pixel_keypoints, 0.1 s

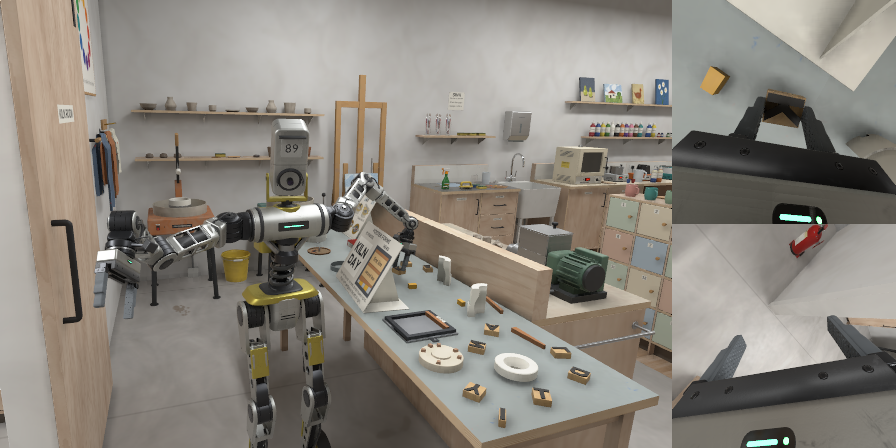R -496 188 1039, 8 91 -40, -10 -39 -92, 110. L 291 197 2140, -24 97 9, -55 -21 81, 49. Base. Camera 745, 2 -97 -23

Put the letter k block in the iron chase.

R285548500 L569523489560559487568563493 B500500500
